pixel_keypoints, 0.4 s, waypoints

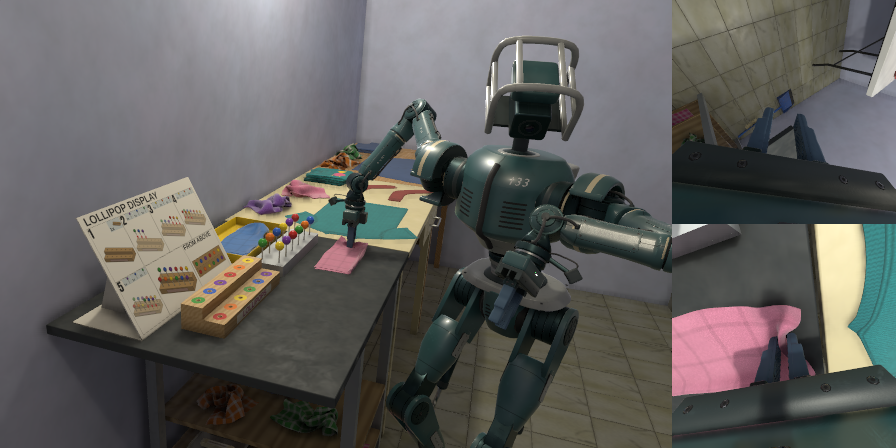R 50 66 1797, -10 97 24, 30 -21 93, 11. L 310 181 1003, -47 87 -11, -56 -39 -73, 28. Base. Camera 659, 7 -94 -33

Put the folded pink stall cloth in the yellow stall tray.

R517478501512531501514529495 L688557500657636500665645500 B500500500
